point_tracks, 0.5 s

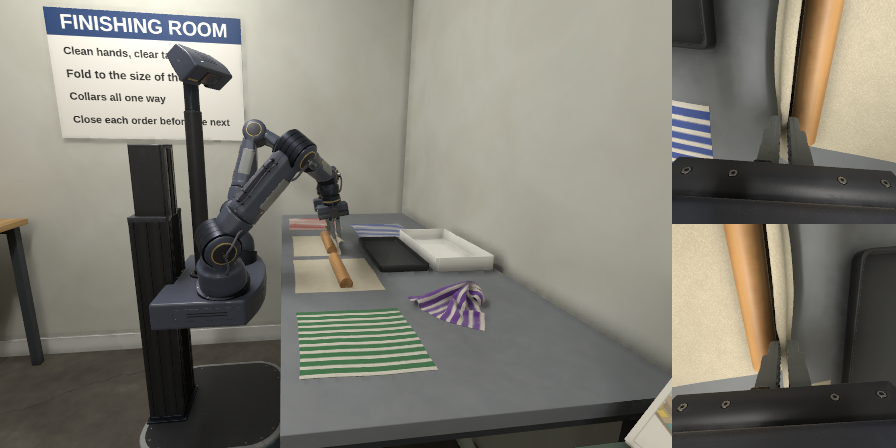R 2 42 1346, 15 96 25, 98 -18 11, 8. L -21 6 1501, 15 96 25, -98 18 -11, 8. Base. Camera 401, 1 -97 -22
0: (330.7, 203.1, 1.316)
1: (332.0, 234.8, 1.344)
2: (339.3, 233.4, 1.347)
10: (325.3, 196.4, 1.471)
11: (326.6, 225.0, 1.499)
12: (333.1, 223.8, 1.502)
base: (0.000, 0.000, 0.000)

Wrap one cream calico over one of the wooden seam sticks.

0: (325.7, 203.3, 1.314)
1: (329.5, 234.8, 1.342)
2: (336.6, 233.0, 1.345)
10: (320.9, 196.7, 1.469)
11: (324.5, 225.1, 1.498)
12: (330.9, 223.3, 1.500)
